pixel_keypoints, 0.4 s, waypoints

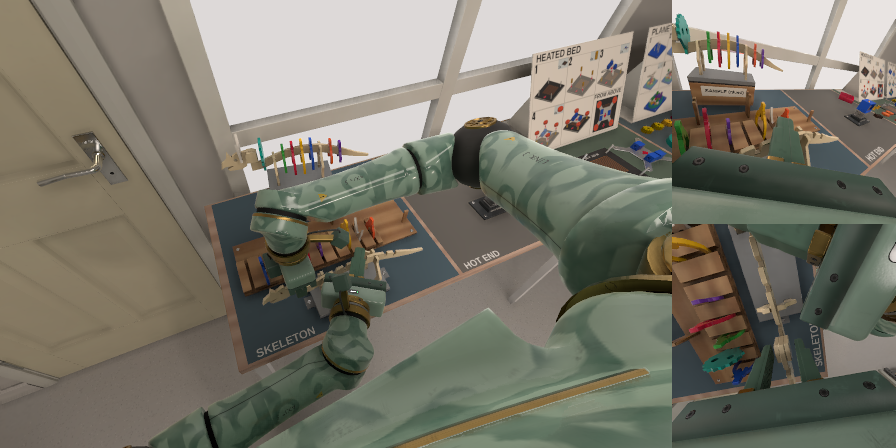R -74 115 589, 1 61 79, 39 73 -56, 30. L 48 63 614, 17 -67 72, 99 14 -10, 0. Base. Head -28 52. Camera 642, 0 -62 -79

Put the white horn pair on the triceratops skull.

R451512436455557441464581452 L515622508527549509517546509 B500500500
